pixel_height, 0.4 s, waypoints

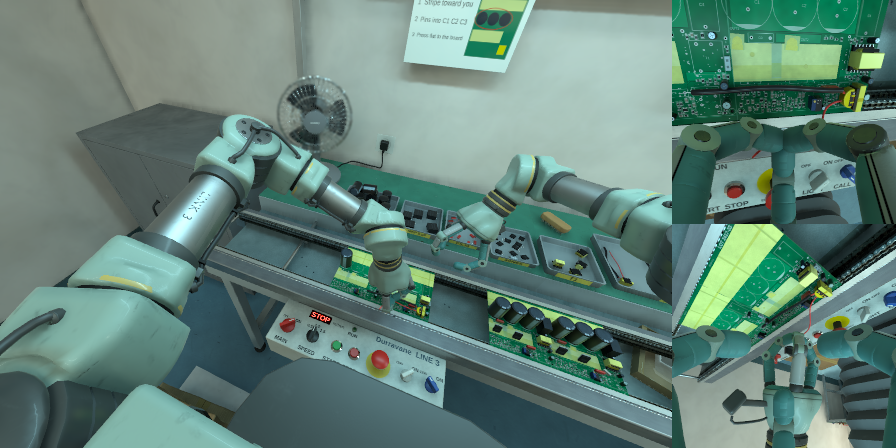R 271 465 394, -49 86 -16, -14 -26 -96, 55, tips 0 -36 137, 31 18 137, -31 17 136. L 156 567 335, 23 97 -3, 96 -22 18, 0, tips 0 6 134, 6 -4 134, -6 -4 134. Base. Head 22 42. Camera 679, 2 68 73, 100 -3 0

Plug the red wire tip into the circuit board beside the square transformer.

R443255214500500500501t500500500i500500500m500501500 L396296121497516467500t500490493i487508488m514509488 B500500500 E500500
